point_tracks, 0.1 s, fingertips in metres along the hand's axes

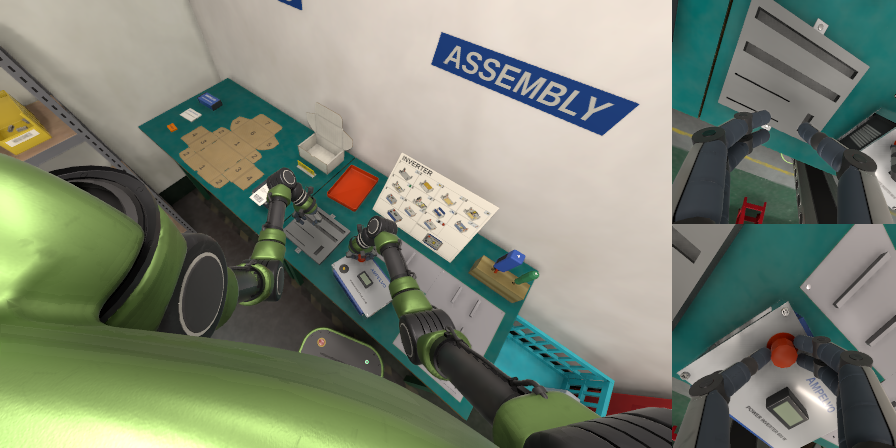R 104 130 991, 12 46 88, 99 -16 -4, 25, tips 0 -22 144, 12 19 146, -12 21 146. L -111 -11 998, 1 49 87, 95 27 -16, 30, tips 0 24 146, 12 -23 146, -12 -23 146. Base. Camera 1015, 0 -49 -87
0: (360.0, 243.9, 0.885)
1: (355.2, 256.3, 0.992)
2: (366.3, 254.5, 0.990)
3 thumb: (0.000, -0.022, 0.144)
4 index: (0.012, 0.019, 0.146)
5 middle: (-0.012, 0.021, 0.146)
10: (304.1, 203.6, 0.893)
11: (313.4, 221.8, 0.994)
12: (301.8, 218.5, 1.002)
13 thumb: (0.000, 0.024, 0.146)
14 index: (0.012, -0.023, 0.146)
15 middle: (-0.012, -0.023, 0.146)
base: (0.000, 0.000, 0.000)

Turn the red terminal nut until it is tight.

0: (361.2, 245.9, 0.882)
1: (356.8, 259.6, 0.986)
2: (364.7, 252.0, 0.996)
3 thumb: (0.000, -0.023, 0.144)
5 middle: (-0.012, 0.020, 0.146)
10: (304.2, 203.6, 0.893)
11: (313.4, 221.8, 0.994)
12: (301.8, 218.5, 1.002)
13 thumb: (0.000, 0.025, 0.145)
14 index: (0.012, -0.023, 0.147)
15 middle: (-0.012, -0.023, 0.147)
